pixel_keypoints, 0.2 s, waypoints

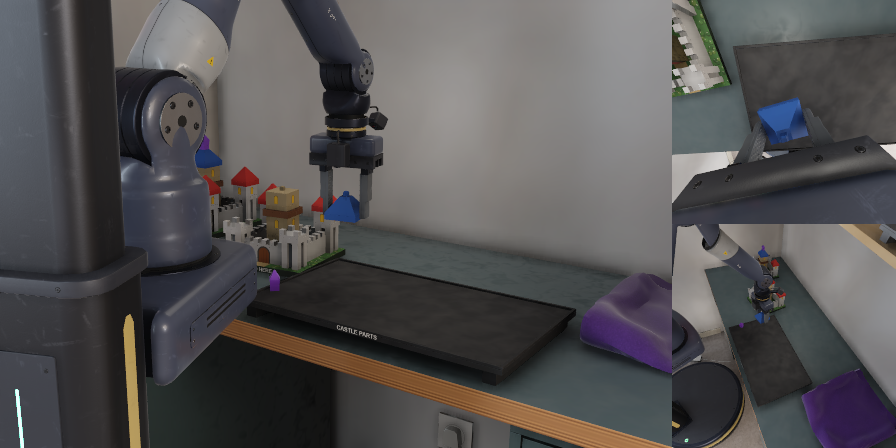R 16 -25 1340, 0 97 25, 92 10 -37, 53. Base. Camera 1202, 1 -97 -25

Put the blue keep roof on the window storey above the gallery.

R494353531477456529512461531 B500500500
